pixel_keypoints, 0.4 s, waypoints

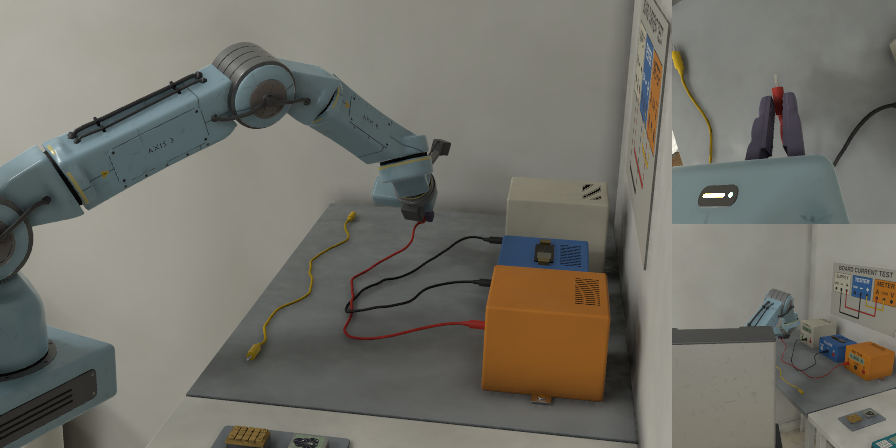R 156 -17 1911, 25 44 86, 93 14 -35, 10. Base. Camera 1417, 1 -95 -30

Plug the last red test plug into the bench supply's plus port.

R563434487594479480603484478
